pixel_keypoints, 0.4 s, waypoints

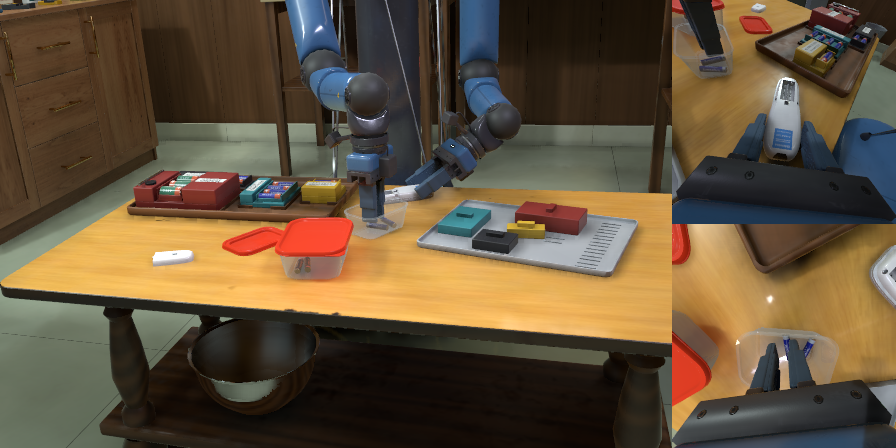R 69 -19 1356, 6 93 35, 51 -33 79, 17. L 171 -78 1524, -79 61 3, -23 -33 91, 49. Base. Camera 505, -6 -93 -36

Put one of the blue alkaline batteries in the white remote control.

R531404503532500508541488507 L625391500576437497585449503 B500500500
